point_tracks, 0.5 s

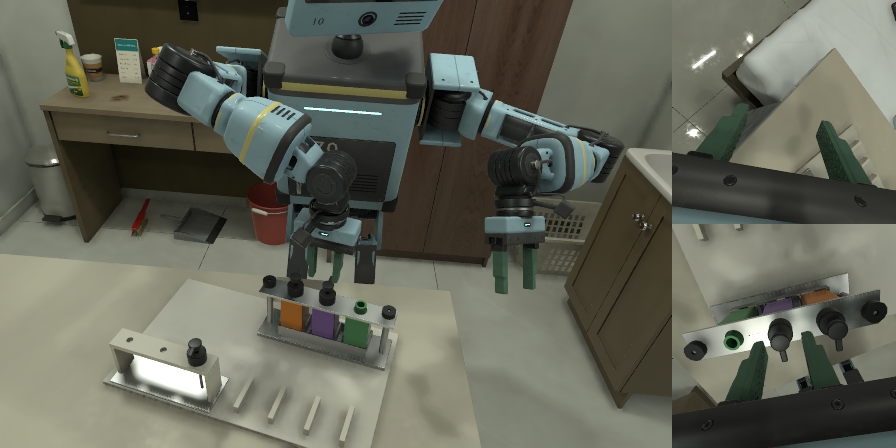R -22 92 902, -7 82 57, -95 -22 20, 36. L 319 108 844, 2 100 2, -82 2 -57, 70. Base. Camera 807, 6 -81 -58
0: (327.3, 219.2, 0.834)
1: (337.2, 274.9, 0.897)
2: (309.3, 267.8, 0.908)
10: (514.0, 216.0, 0.842)
11: (498.7, 286.1, 0.818)
12: (529.8, 281.2, 0.869)
base: (0.000, 0.000, 0.000)

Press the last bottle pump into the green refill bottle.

0: (272.8, 237.4, 0.791)
1: (288.2, 293.4, 0.856)
2: (258.7, 287.2, 0.864)
10: (513.9, 216.3, 0.842)
11: (498.5, 286.4, 0.818)
12: (529.6, 281.5, 0.869)
